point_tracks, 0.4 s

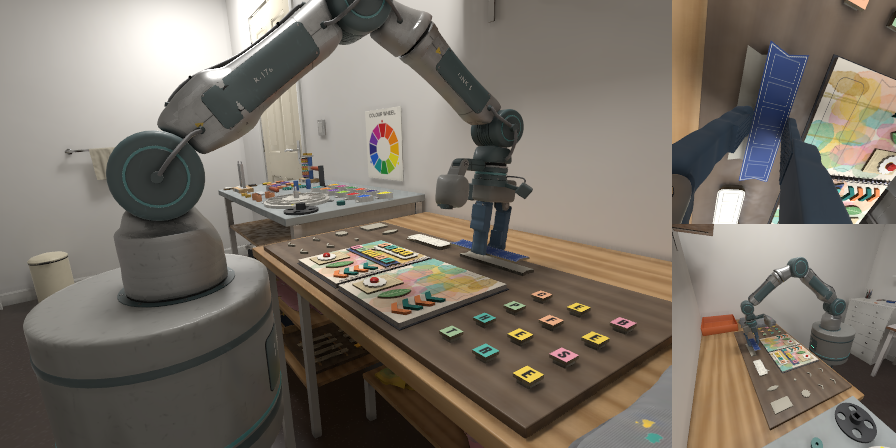R 309 52 812, -7 99 16, -88 1 -48, 38. Camera 319, -7 -97 -23
0: (487.2, 191.2, 0.793)
1: (489.1, 246.7, 0.826)
2: (470.1, 247.9, 0.798)

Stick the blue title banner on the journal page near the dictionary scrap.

0: (451.7, 193.5, 0.738)
1: (456.3, 252.4, 0.771)
2: (436.0, 254.8, 0.745)
